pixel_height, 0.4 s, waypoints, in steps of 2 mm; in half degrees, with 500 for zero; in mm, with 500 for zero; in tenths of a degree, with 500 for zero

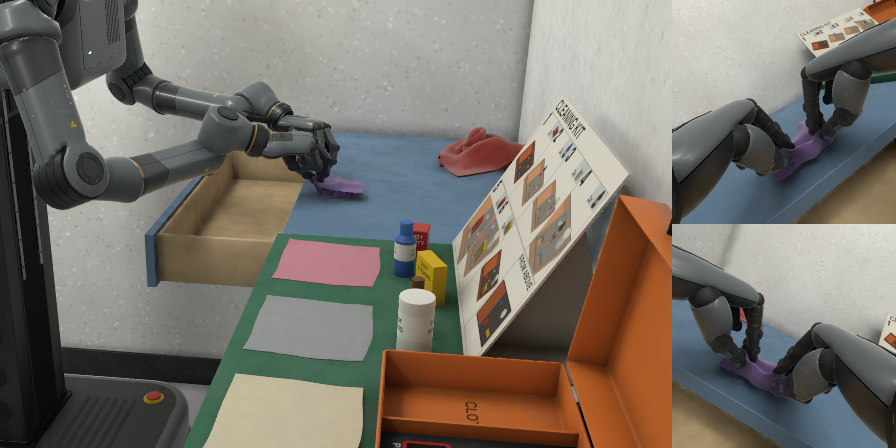R -23 495 1563, 48 84 25, 87 -49 0, 0, tips 18 37 123, 24 53 126, 6 52 122, -14 42 56. L -16 497 1627, 36 84 -40, -82 49 29, 0, tips 17 -39 124, 24 -55 126, 6 -55 123, -14 -43 56. Base. Camera 1336, 1 36 93, 100 -3 0

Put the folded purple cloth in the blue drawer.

R279194397501500502500t504532484i498479490m500490494r500500500 L284186395500501501500t505466483i498523490m500511494r500501501 B500500500
